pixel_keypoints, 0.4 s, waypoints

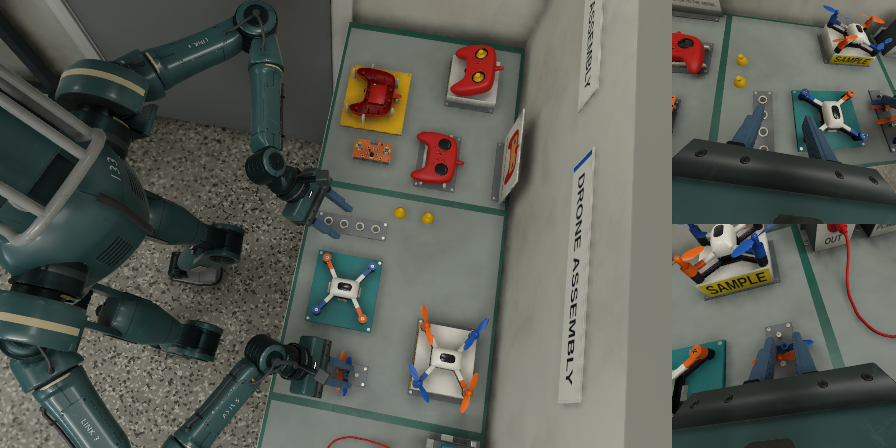R 19 311 1185, 71 35 61, -19 93 -32, 24. L 8 -7 1211, 68 49 54, -41 87 -28, 54. Base. Camera 1253, -1 -31 -95

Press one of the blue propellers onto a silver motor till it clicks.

R465707502509717498507732505 L462449500 B500500500
